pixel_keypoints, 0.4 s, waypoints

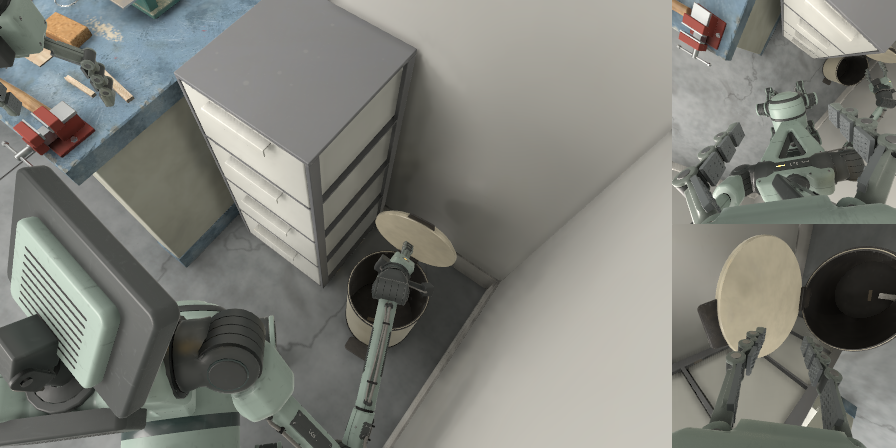R 162 84 1127, 21 -21 95, -55 78 29, 55. L -377 -165 611, 1 42 91, 99 -11 4, 116. Camera 1624, -1 -42 -91

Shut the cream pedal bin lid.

R568535462584491454568526465 L170218500279314500180329500
